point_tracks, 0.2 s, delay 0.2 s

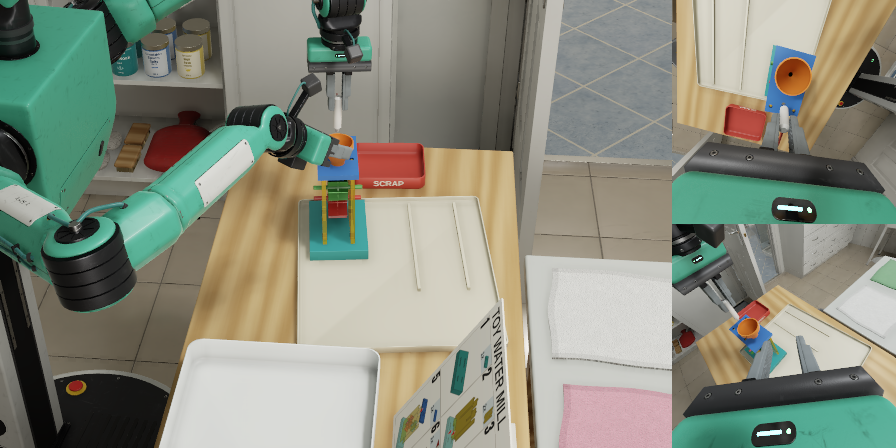R -3 -125 1832, 55 7 83, 75 39 -53, 36. L 4 -220 2026, -2 81 58, -100 3 -8, 13. Base. Camera 2187, -1 -79 -61
0: (290.4, 136.4, 1.732)
1: (320.7, 140.5, 1.846)
2: (346.1, 152.6, 1.817)
10: (338.3, 41.2, 1.955)
11: (327.8, 101.6, 2.024)
12: (346.2, 101.1, 2.027)
base: (0.000, 0.000, 0.000)

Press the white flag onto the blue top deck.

0: (290.7, 136.5, 1.732)
1: (321.0, 140.8, 1.847)
2: (346.4, 152.9, 1.817)
10: (336.4, 51.6, 1.966)
11: (331.4, 110.1, 2.039)
12: (342.4, 109.8, 2.040)
